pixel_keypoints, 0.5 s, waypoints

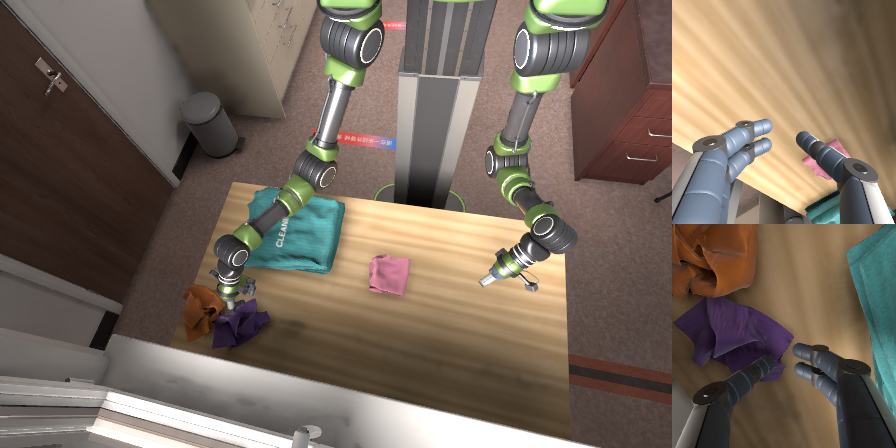R -289 231 1217, 12 44 89, 45 -82 35, 20, tips 0 -19 145, 12 18 147, -12 18 146. L 432 149 1072, -6 41 91, -84 48 -27, 25, tips 0 22 145, 12 -21 146, -12 -20 147. Base. Camera 2022, -11 -44 -89

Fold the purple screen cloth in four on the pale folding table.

R397601530407623529413610526t500501500i500499500m500498500 L672558500645585499659571501t500500500i500500500m500500500 B500500500
